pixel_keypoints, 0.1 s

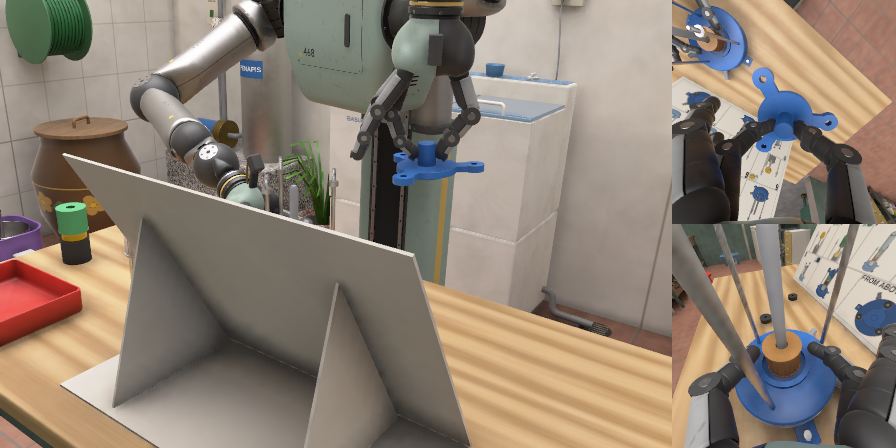R -69 42 938, 56 60 -57, -79 19 -58, 55, tips 0 -37 144, 23 103 129, 0 35 146, -23 103 129. L 108 -92 758, -1 93 36, 99 5 -9, 15, tips 0 18 144, 23 -77 145, 0 -15 146, -23 -81 144. Camera 438, 2 -94 -35

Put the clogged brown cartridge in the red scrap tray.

R415470498471535493437548501t500505500i500500500m500494500r500500501 L596226500598383501580382499t500482492i500500500m500530484r500500500
